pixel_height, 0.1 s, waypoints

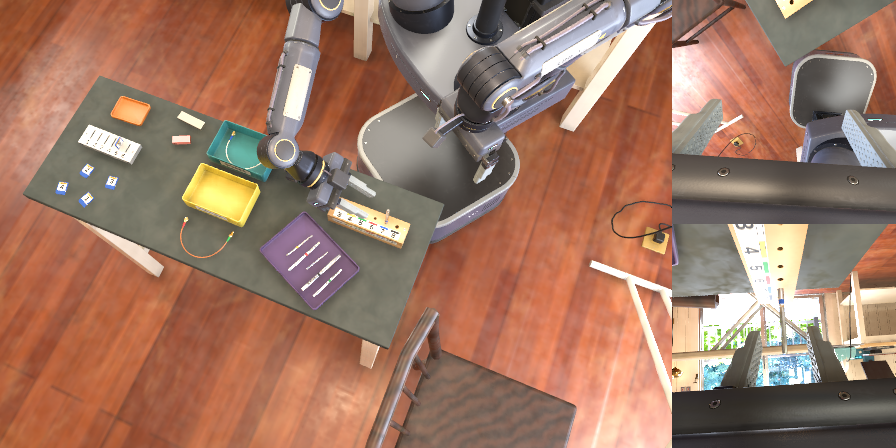R 31 1116 441, 77 58 -27, 33 0 94, 40. L 198 915 462, 0 100 0, -51 0 86, 110. Camera 1227, -3 94 33, 100 3 0

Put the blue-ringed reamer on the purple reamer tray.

R377211088500499500500 L459149312500500500500
